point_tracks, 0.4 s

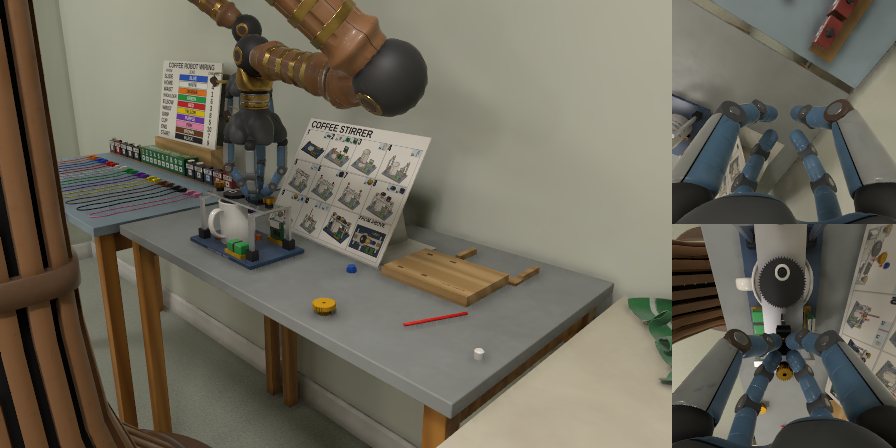R -175 -76 1200, -4 94 35, 100 5 -4, 15, tips 0 -17 179, 17 0 179, 0 18 179, -18 0 179. L -247 -260 1580, -1 95 31, -46 -28 84, 32, tips 0 26 179, 25 0 179, 0 -26 179, -25 0 178. Base. Camera 452, 1 -95 -31
0: (254.5, 134.4, 1.158)
1: (247.4, 188.2, 1.201)
2: (263.4, 189.0, 1.200)
3: (0.000, -0.017, 0.179)
4: (0.017, 0.000, 0.179)
5: (0.000, 0.018, 0.179)
6: (-0.018, 0.000, 0.179)
10: (248.0, 90.3, 1.542)
11: (246.6, 131.6, 1.601)
12: (252.4, 134.2, 1.558)
13: (0.000, 0.026, 0.179)
14: (0.025, 0.000, 0.179)
15: (0.000, -0.026, 0.179)
16: (-0.025, 0.000, 0.178)
base: (0.000, 0.000, 0.000)

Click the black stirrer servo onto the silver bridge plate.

0: (254.9, 138.0, 1.160)
1: (247.6, 191.7, 1.203)
2: (263.8, 192.5, 1.201)
3: (0.000, -0.017, 0.178)
4: (0.017, 0.000, 0.178)
6: (-0.017, 0.000, 0.179)
10: (248.0, 90.3, 1.542)
11: (246.6, 131.6, 1.602)
12: (252.4, 134.2, 1.558)
14: (0.026, 0.000, 0.179)
16: (-0.026, 0.000, 0.179)
